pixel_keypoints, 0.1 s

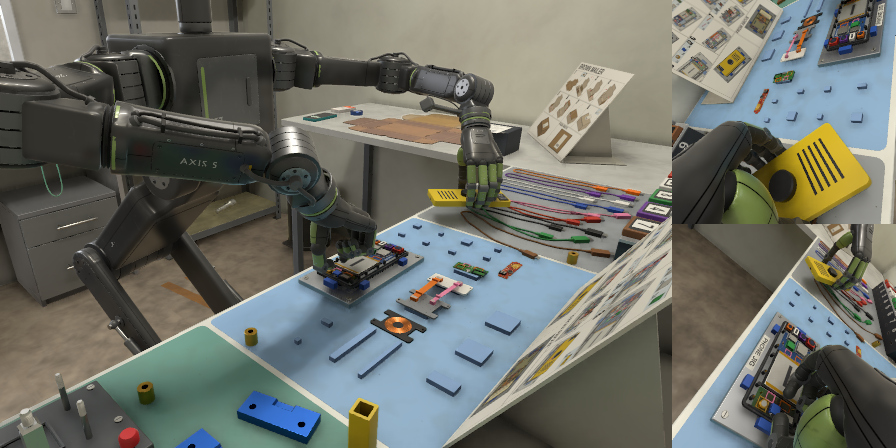R 3 68 726, -1 92 40, 68 -29 68, 7, tips 18 31 107, 18 63 108, 6 43 74, -10 40 66, -21 39 59. L 274 -62 984, -4 92 40, -2 -40 92, 67, tips 15 -7 124, 21 -90 125, 4 -90 125, -13 -90 121, -27 -85 109. Base. Camera 388, 1 -92 -40

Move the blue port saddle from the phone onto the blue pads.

R502457502496569504505562500t499502500i500498500m500500500r500500500l500500499 L638370500624446493634464507t504439476i500539494m501521497r500511500 B500500500
